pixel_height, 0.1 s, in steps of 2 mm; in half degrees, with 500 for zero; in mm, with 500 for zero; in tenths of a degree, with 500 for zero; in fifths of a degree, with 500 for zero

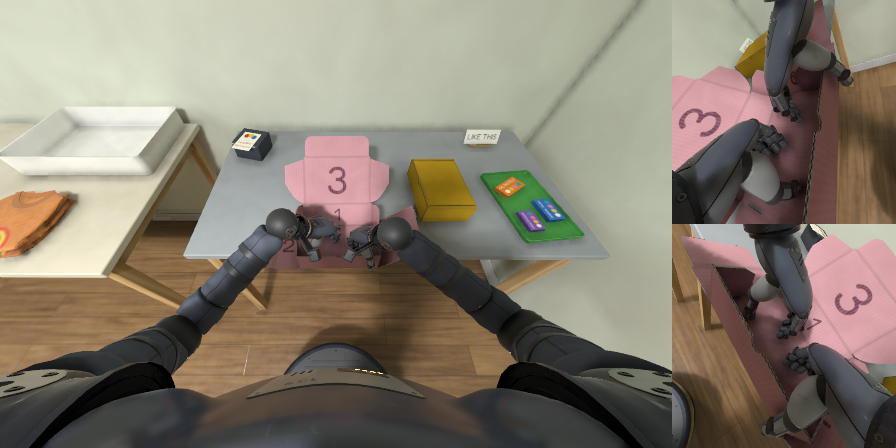R 76 608 314, 7 99 -14, -48 16 87, 85, tips 15 -5 124, 21 95 125, 3 94 125, -13 96 122, -27 94 107. L -33 615 353, 0 100 1, -78 1 -62, 52, tips 15 -14 124, 21 -81 126, 4 -81 126, -13 -81 121, -27 -83 109. Base. Head 0 55. Camera 1392, 0 82 58, 100 0 0

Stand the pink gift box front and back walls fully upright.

R360256386498500499496t499505501i500501500m500502500r500500500l499503499 L325246382499500500485t501494500i500500499m500499500r500500500l500499500 B500500500
